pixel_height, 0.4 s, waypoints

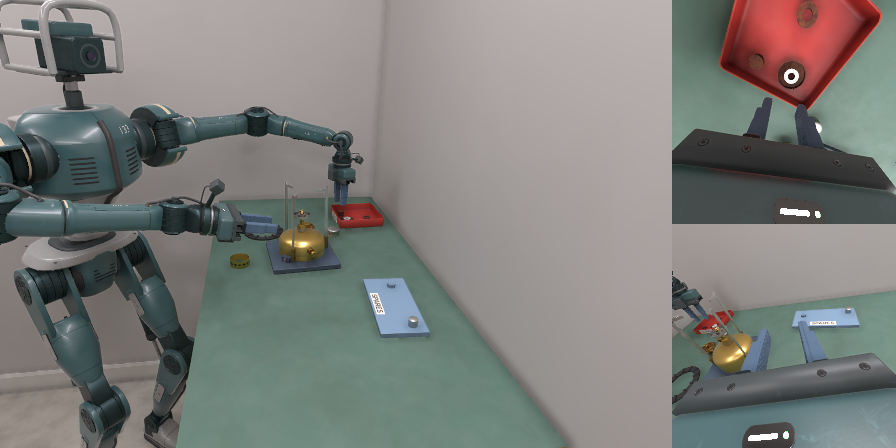R -140 388 916, 90 21 38, 38 0 -92, 40. L 34 503 1429, 0 100 -2, 50 -1 -86, 33. Base. Camera 590, 1 38 92, 100 -4 0

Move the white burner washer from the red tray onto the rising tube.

R268223203 L346210044501500499500
